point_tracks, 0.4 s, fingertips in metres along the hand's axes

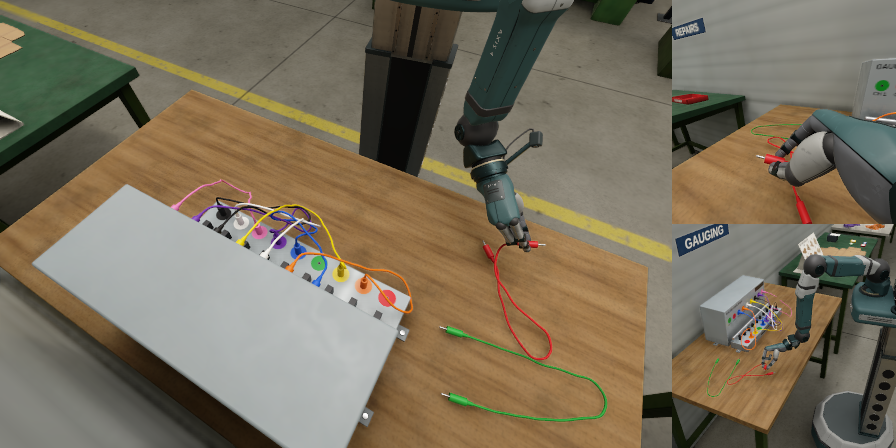R 361 34 617, 60 72 34, -41 65 -64, 2, tips 16 34 124, 16 57 126, 7 45 63. Camera 1447, -1 -55 -83
0: (496.9, 193.5, 0.576)
1: (524.1, 237.1, 0.624)
2: (523.6, 244.8, 0.610)
3 thumb: (0.016, 0.034, 0.124)
4 index: (0.016, 0.057, 0.126)
5 middle: (0.007, 0.045, 0.063)

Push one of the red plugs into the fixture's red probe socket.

0: (478.0, 181.4, 0.543)
1: (491.7, 235.0, 0.601)
2: (492.4, 241.4, 0.585)
3 thumb: (0.016, 0.041, 0.122)
4 index: (0.017, 0.050, 0.124)
5 middle: (0.007, 0.045, 0.065)
